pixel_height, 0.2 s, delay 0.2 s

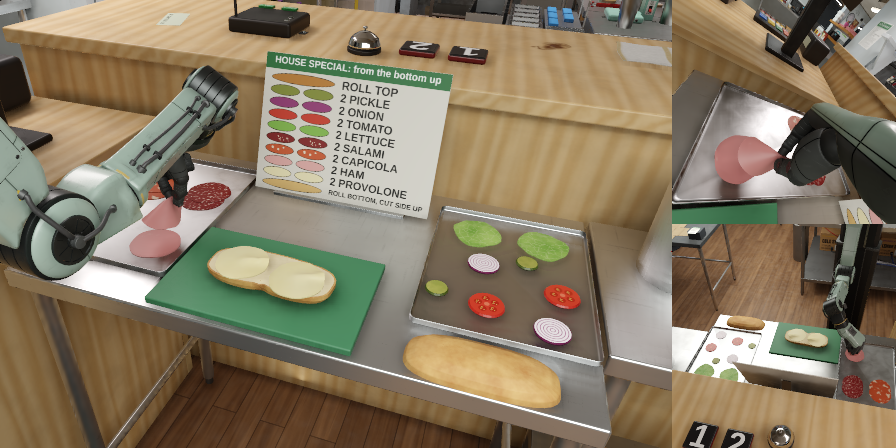R -291 521 884, 0 100 0, -74 0 68, 0, tips 20 47 147, 22 67 149, 8 54 76, -14 52 67. Base. Camera 609, 2 54 84, 100 -4 0

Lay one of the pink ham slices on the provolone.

R177190103499500500500t501507498i501492497m500500500r500500500 B500500500
